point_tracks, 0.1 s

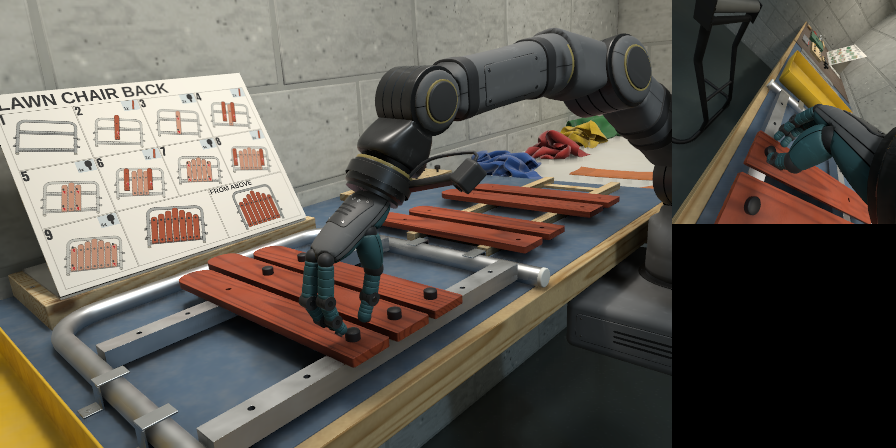R 13 87 511, 10 96 27, -85 23 -48, 18, tips 13 24 105, 20 55 105, 6 55 105. Base. Camera 289, -10 -96 -27
0: (336.5, 191.2, 0.478)
1: (365.9, 308.8, 0.520)
2: (332.1, 321.2, 0.502)
3: (0.013, 0.024, 0.105)
4: (0.020, 0.055, 0.105)
5: (0.006, 0.055, 0.105)
base: (0.000, 0.000, 0.000)

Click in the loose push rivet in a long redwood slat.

0: (336.5, 192.2, 0.478)
1: (360.7, 311.3, 0.518)
2: (335.6, 320.2, 0.505)
3: (0.013, 0.030, 0.105)
4: (0.020, 0.050, 0.105)
5: (0.006, 0.050, 0.105)
